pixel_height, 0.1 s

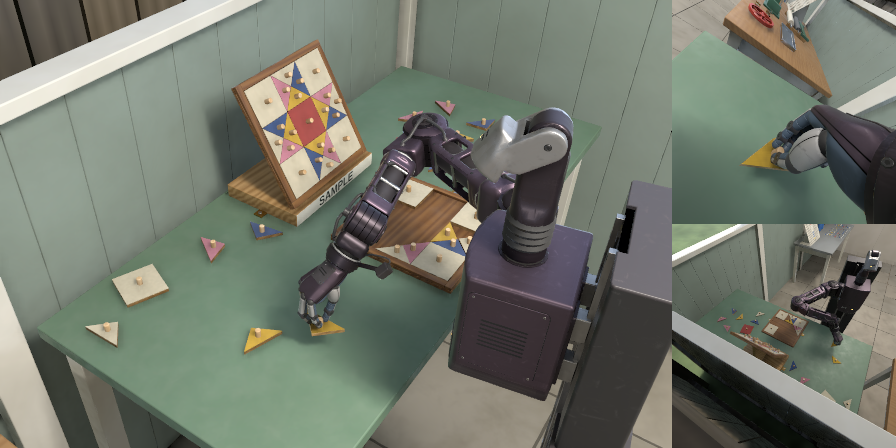R -22 936 886, 0 100 0, -86 0 -50, 5, tips 13 30 105, 20 46 106, 5 49 105, -8 34 51, -18 34 46. Base. Camera 1011, 0 63 78, 100 -1 0

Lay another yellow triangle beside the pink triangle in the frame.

R334300074500500500495t500505498i500497499m500498499r500500500l500500500 B500500500
